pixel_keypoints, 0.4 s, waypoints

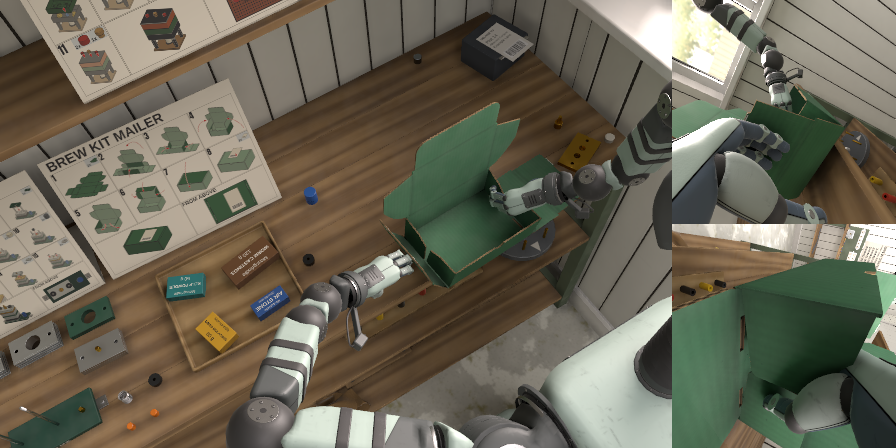R 351 -58 1319, -36 -23 90, -83 52 -20, 0, tips 14 36 103, 18 46 105, 4 45 105, -11 43 103. L 108 109 1175, 30 16 94, -76 64 13, 60, tips 13 -3 105, 18 -76 105, 4 -76 105, -11 -76 102. Base. Camera 2030, -13 -50 -85

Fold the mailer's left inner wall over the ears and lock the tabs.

R698477503665456503658463503t503529482i498476486m500499499r501497499 L560531502550566501586526505t500499500i500500500m499500501 B500500500
